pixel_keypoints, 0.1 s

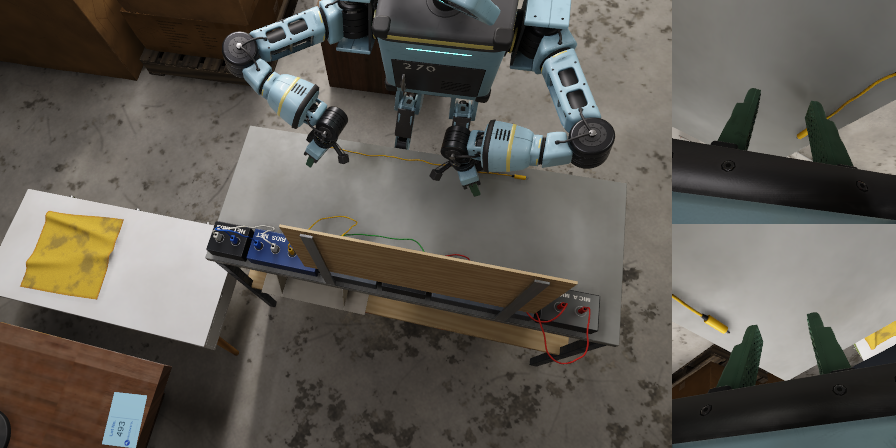R -67 -207 1516, -27 32 91, -55 72 -42, 44. L 404 -114 1422, 44 46 77, -7 -84 54, 44. Base. Camera 1441, -11 -35 -93

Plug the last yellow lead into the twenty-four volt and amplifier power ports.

R496363514488377511477398512 L636398513649416507651443509 B500500500
